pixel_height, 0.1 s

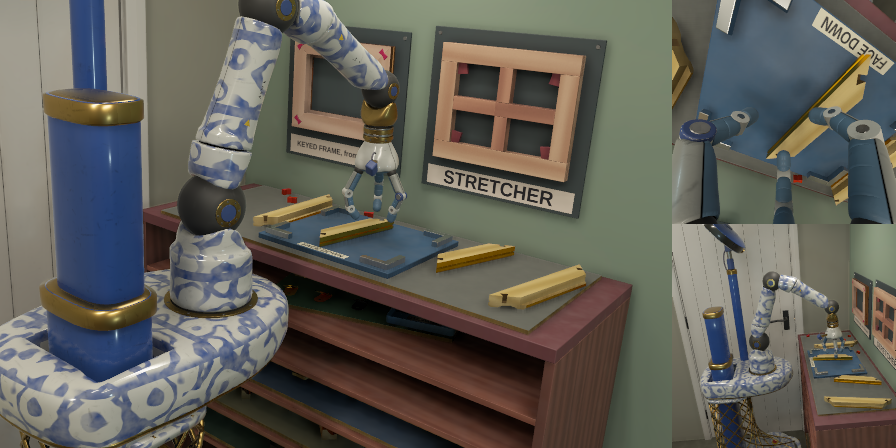R 103 433 1481, 3 100 4, -77 0 64, 65, tips 0 -41 146, 35 20 147, -35 20 147. Base. Camera 519, 2 30 95, 100 -6 0

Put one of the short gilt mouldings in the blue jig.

R358207086497509503506t500498500i503502500m497502500 B500500500
